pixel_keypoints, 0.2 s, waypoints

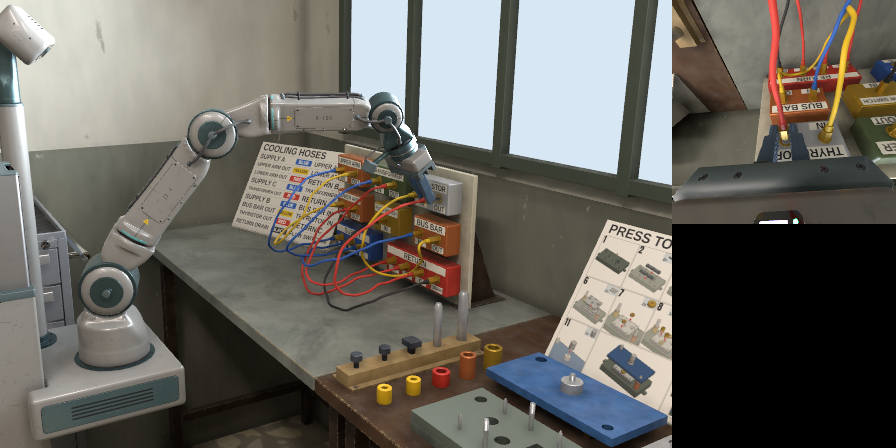R 199 -61 1592, 44 76 48, -51 -22 83, 15. Base. Camera 611, 0 -97 -25

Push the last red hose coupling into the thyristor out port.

R574392506598458510593456502 B500500500
